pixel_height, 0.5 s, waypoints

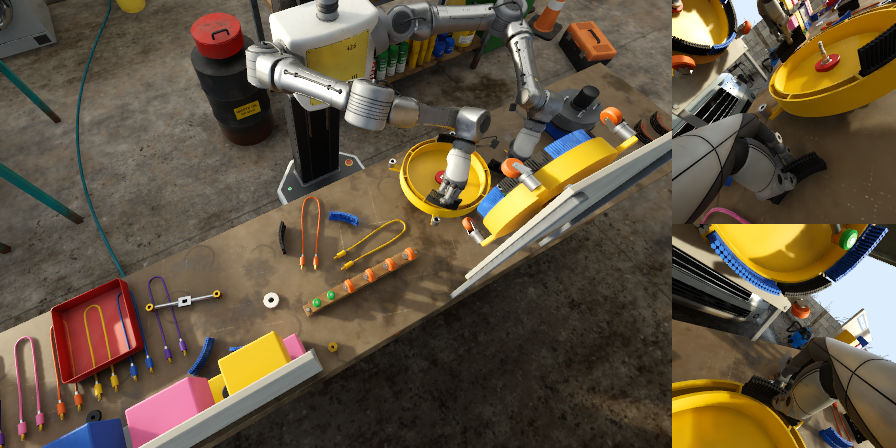R 346 888 531, -16 97 -18, -26 -22 -94, 5, tips 17 39 134, 26 60 136, 7 60 135, -11 47 60. L 616 980 722, -1 100 0, 41 1 91, 8, tips 16 -36 135, 26 -61 136, 7 -60 136, -11 -43 71. Base. Camera 1024, 0 90 44, 100 0 0

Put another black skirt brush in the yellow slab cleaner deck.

R443200127519501484495t500519492i497489496m499492495r500499500 L504164045500500500492t503478493i498508496m499509495r500500495 B500500500
